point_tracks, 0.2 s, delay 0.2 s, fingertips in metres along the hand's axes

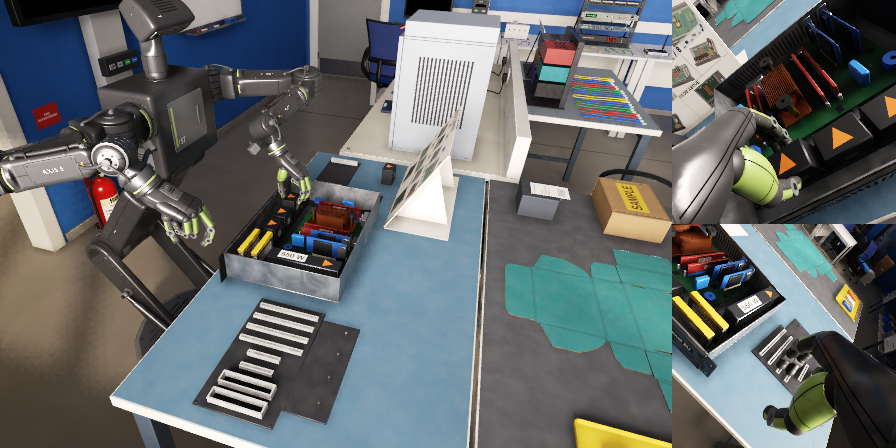R -311 29 937, -1 84 55, 100 3 -3, 47, tips 15 16 125, 24 78 126, 7 77 126, -10 40 66, -22 39 59. L -133 -81 1325, -11 84 53, -95 -24 19, 33, tips 14 -23 124, 24 -71 125, 7 -71 125, -10 -42 56, -22 -42 51. Base. Camera 745, 3 -83 -56
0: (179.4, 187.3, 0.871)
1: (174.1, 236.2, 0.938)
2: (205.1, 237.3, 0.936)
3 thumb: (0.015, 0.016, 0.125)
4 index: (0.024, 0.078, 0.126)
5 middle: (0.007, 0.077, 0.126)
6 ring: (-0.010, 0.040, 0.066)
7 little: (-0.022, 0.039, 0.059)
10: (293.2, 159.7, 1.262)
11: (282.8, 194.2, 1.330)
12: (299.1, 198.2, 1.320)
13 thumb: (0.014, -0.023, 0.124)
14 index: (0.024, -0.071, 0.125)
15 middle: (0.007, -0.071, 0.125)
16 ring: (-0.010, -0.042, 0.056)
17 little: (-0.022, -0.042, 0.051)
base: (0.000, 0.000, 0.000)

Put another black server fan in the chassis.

0: (179.3, 187.3, 0.871)
1: (173.9, 236.2, 0.938)
2: (205.0, 237.3, 0.936)
4 index: (0.023, 0.077, 0.126)
5 middle: (0.007, 0.078, 0.126)
6 ring: (-0.010, 0.040, 0.065)
7 little: (-0.021, 0.039, 0.058)
10: (292.0, 160.7, 1.259)
11: (284.2, 195.6, 1.328)
12: (296.2, 198.5, 1.320)
13 thumb: (0.017, -0.040, 0.120)
14 index: (0.023, -0.062, 0.123)
15 middle: (0.006, -0.063, 0.122)
16 ring: (-0.011, -0.042, 0.056)
